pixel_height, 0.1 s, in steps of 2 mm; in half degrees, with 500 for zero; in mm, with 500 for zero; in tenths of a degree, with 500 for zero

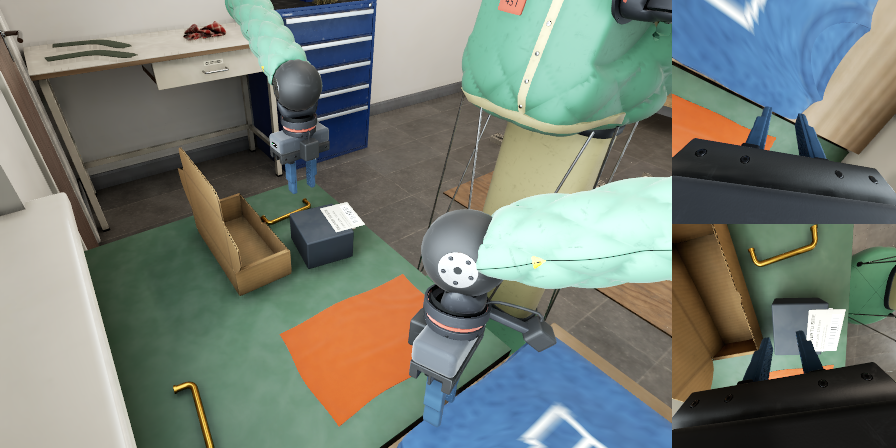R -67 456 730, 0 100 0, 81 0 59, 34. L 133 474 259, -1 97 -23, -59 -19 -79, 34. Base. Camera 1374, 1 61 79, 100 -1 0

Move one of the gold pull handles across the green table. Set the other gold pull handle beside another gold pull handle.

R298183452500466500500 L394396446495525494500 B500500500
